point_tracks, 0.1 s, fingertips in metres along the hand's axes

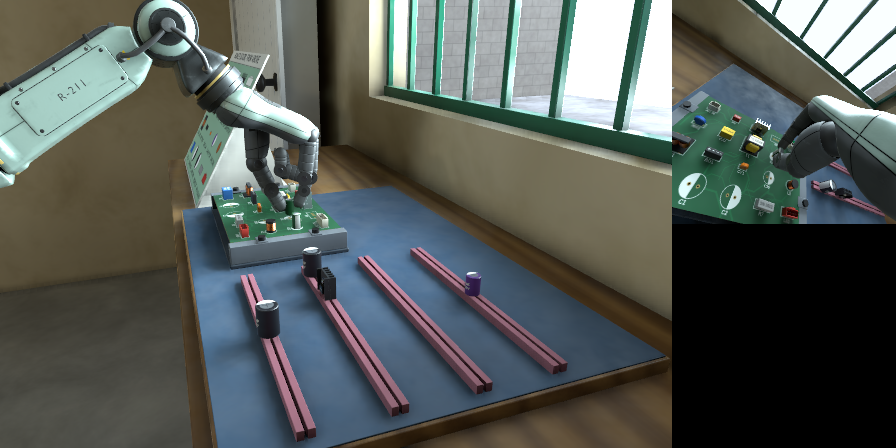R -67 -37 711, 8 92 37, 98 -14 14, 1, tips 20 42 149, 22 69 150, 8 54 78, -13 51 69. Base. Camera 291, -2 -94 -35
0: (277.8, 112.0, 0.666)
1: (281.0, 197.9, 0.709)
2: (295.4, 196.0, 0.712)
3 thumb: (0.020, 0.042, 0.149)
4 index: (0.022, 0.069, 0.150)
5 middle: (0.008, 0.054, 0.078)
6 ring: (-0.013, 0.051, 0.069)
base: (0.000, 0.000, 0.000)

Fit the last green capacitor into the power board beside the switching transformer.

0: (277.1, 113.2, 0.666)
1: (280.6, 199.0, 0.710)
2: (294.6, 197.1, 0.713)
3 thumb: (0.020, 0.048, 0.147)
4 index: (0.022, 0.064, 0.148)
6 ring: (-0.013, 0.050, 0.069)
